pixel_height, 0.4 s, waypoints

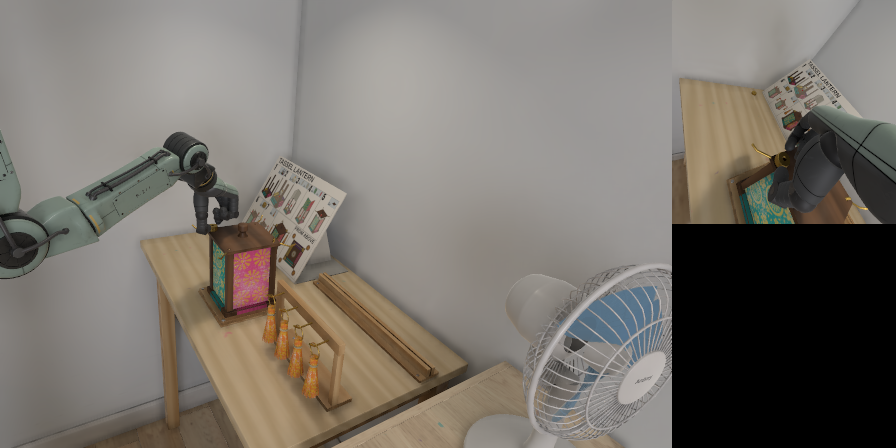R -260 464 998, 2 100 4, 29 -4 95, 18, tips 22 31 129, 23 82 130, 8 53 89, -13 49 79. Base. Camera 660, 4 39 92, 99 -10 0

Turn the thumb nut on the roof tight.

R213228195500438501501t500500500i500500500m500500500r500500500 B500500500
